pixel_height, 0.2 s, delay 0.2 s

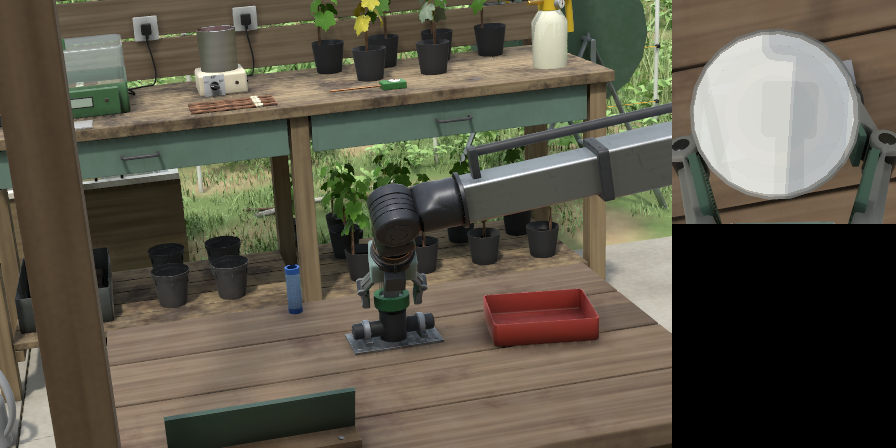R 43 694 1705, -3 81 58, 100 0 5, 72. Base. Camera 770, -2 31 95, 100 7 0

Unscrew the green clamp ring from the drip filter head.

R390296077500602500500 B500500500
